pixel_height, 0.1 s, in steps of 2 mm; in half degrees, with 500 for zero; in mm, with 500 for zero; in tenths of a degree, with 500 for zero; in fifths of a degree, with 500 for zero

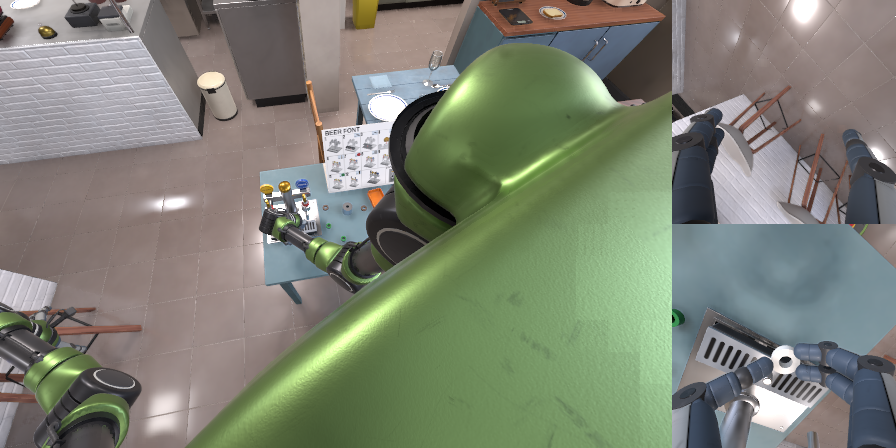R -170 964 430, -3 100 -2, -68 -3 -73, 20, tips 0 -19 129, 12 18 131, -12 18 131. L -781 772 49, -44 88 18, 64 45 -63, 126, tips 0 75 145, 12 -74 147, -12 -74 147. Base. Head -48 63. Camera 1816, 0 89 45, 100 0 0

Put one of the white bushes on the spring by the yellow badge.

R286225456500503500485t500503498i500496499m500497499 L060330522 B500500500
